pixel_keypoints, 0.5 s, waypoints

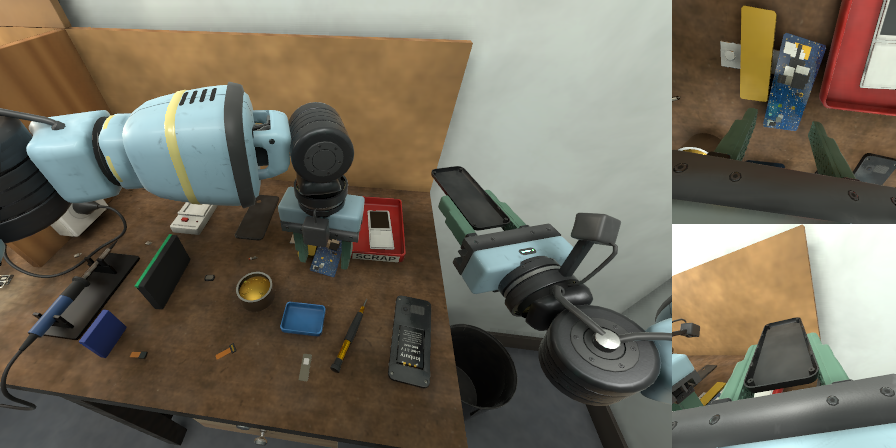R 181 -28 402, -21 -70 69, 98 -15 15, 52. L -19 54 482, 0 71 71, 98 15 -15, 59. Base. Head 8 45. Camera 411, 0 -71 -71

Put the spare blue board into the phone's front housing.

R687574499609473501650463497 L485481532510565526466553528 B500500500
